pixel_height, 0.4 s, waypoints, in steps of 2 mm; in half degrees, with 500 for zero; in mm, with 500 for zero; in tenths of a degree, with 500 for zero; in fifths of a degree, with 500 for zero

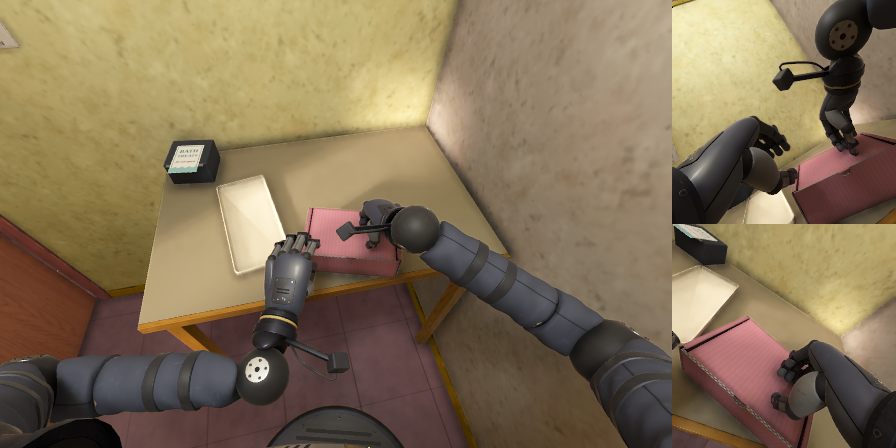R 70 553 394, -11 99 9, -13 -10 99, 24, tips 14 26 124, 21 65 125, 4 65 125, -13 65 122, -28 68 109. L -43 494 303, 21 60 78, -3 80 -60, 27, tips 15 -26 125, 21 -68 125, 4 -68 125, -12 -69 121, -28 -71 109. Base. Head 3 52. Camera 1442, 0 79 61, 100 0 0

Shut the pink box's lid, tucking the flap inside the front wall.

R367235442500500500497t500503501i500500499m500500500r500501500l500501500 L311254475500500500501t500500500m500500500r500500500l500500500 B500500500
